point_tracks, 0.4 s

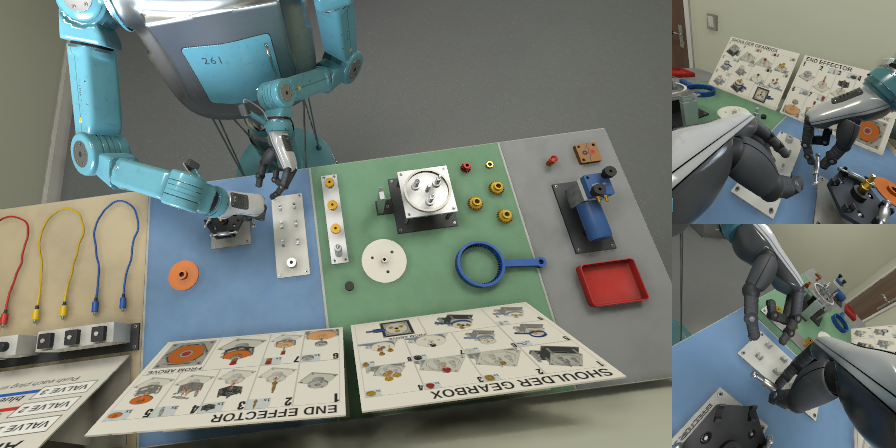R -204 -17 899, -9 35 93, 99 -8 13, 0, tips 15 36 125, 17 58 126, 7 45 63. L -169 -87 901, -51 78 36, -75 -61 25, 19, tips 15 -23 124, 15 -71 126, 6 -44 74. Base. Camera 1734, -5 -33 -94
0: (244.6, 195.6, 0.787)
1: (247.1, 216.5, 0.898)
2: (255.5, 215.8, 0.901)
3: (0.015, 0.036, 0.125)
4: (0.017, 0.058, 0.126)
5: (0.007, 0.045, 0.063)
10: (288.9, 145.6, 0.857)
11: (260.4, 182.9, 0.906)
12: (271.6, 192.3, 0.896)
13: (0.015, -0.023, 0.124)
14: (0.015, -0.071, 0.126)
15: (0.006, -0.044, 0.074)
base: (0.000, 0.000, 0.000)

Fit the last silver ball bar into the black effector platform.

0: (233.6, 187.4, 0.780)
1: (234.4, 211.8, 0.886)
2: (242.4, 209.1, 0.892)
3: (0.016, 0.046, 0.122)
4: (0.017, 0.050, 0.123)
5: (0.006, 0.045, 0.063)
10: (288.9, 145.7, 0.857)
11: (260.3, 182.8, 0.906)
12: (271.6, 192.3, 0.896)
15: (0.006, -0.044, 0.073)
